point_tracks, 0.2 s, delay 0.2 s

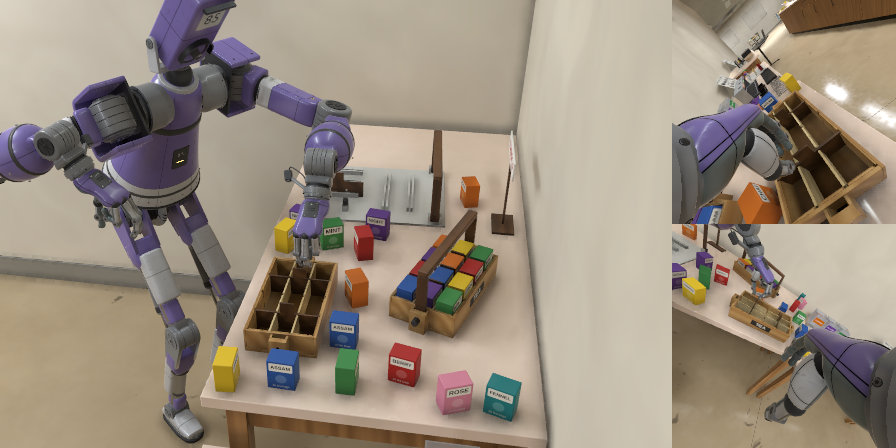R -473 5 1585, 0 85 53, 93 19 -32, 74, tips 15 2 124, 24 91 125, 6 91 125, -10 40 66. L -67 79 1681, 4 88 47, 25 -47 85, 15, tips 15 -32 124, 24 -62 125, 6 -62 126, -10 -40 67. Base. Camera 1064, 0 -85 -53
0: (108.6, 176.7, 1.521)
1: (100.0, 221.3, 1.599)
2: (135.8, 229.7, 1.570)
3: (0.015, 0.002, 0.124)
4: (0.024, 0.091, 0.125)
5: (0.006, 0.091, 0.125)
6: (-0.010, 0.040, 0.066)
10: (302.8, 211.1, 1.624)
11: (308.2, 253.5, 1.695)
12: (304.0, 261.1, 1.666)
13: (0.015, -0.032, 0.124)
14: (0.024, -0.062, 0.125)
15: (0.006, -0.062, 0.126)
16: (-0.010, -0.040, 0.067)
base: (0.000, 0.000, 0.000)

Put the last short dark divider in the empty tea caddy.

0: (108.7, 176.8, 1.521)
1: (100.2, 221.3, 1.599)
2: (135.9, 229.7, 1.570)
3: (0.015, 0.003, 0.124)
10: (317.1, 219.2, 1.630)
11: (319.8, 259.1, 1.707)
12: (315.8, 267.4, 1.679)
